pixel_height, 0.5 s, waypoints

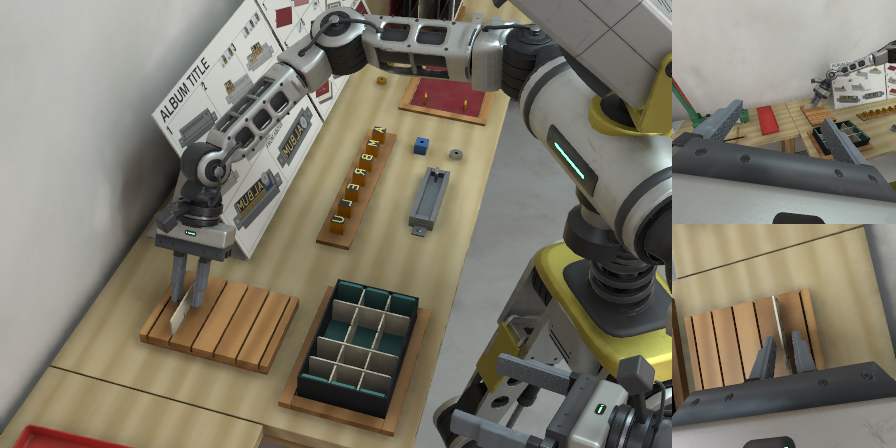R -195 1006 961, -14 87 -47, -96 0 28, 24. L 174 694 542, -86 14 49, 51 28 81, 110. Base. Camera 1051, 2 66 75, 100 -4 0

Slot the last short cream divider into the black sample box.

R186294046500500500476 L487393357 B500500500
